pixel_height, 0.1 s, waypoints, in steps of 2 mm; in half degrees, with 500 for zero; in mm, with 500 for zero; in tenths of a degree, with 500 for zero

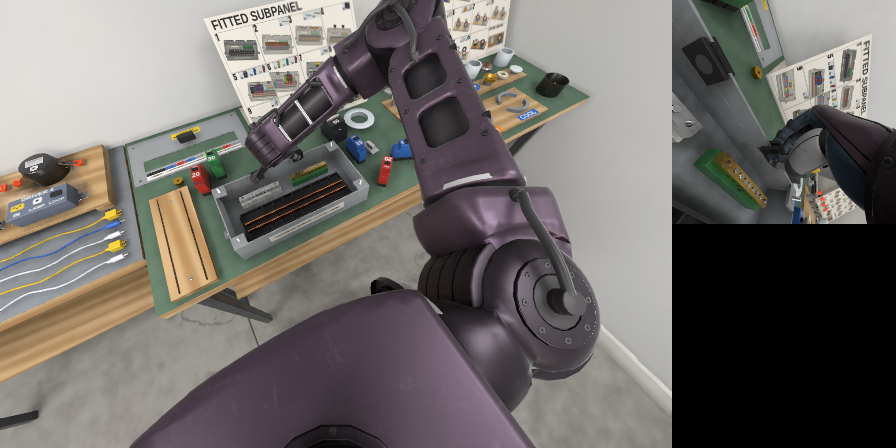R -110 442 451, 41 85 32, -50 -9 86, 9, tips 13 27 104, 21 48 106, 5 49 105, -9 36 47, -18 35 43. Base. Camera 1364, 0 88 47, 100 0 0

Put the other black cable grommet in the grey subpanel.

R294152461500500500491t502515495i497489496m500494498r500499500l501499501 B500499500
